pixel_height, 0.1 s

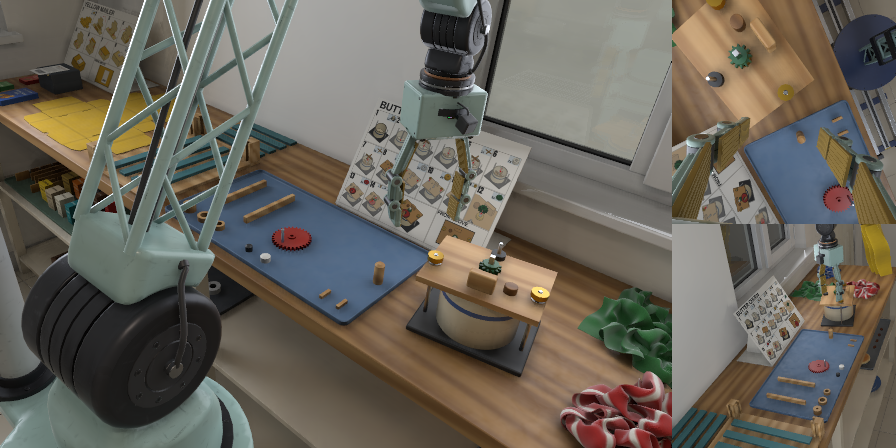R 203 503 872, 1 100 0, -97 1 -26, 107. Base. Camera 716, 3 53 85, 100 -7 0

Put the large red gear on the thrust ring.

R407207204501481502500 B500500500
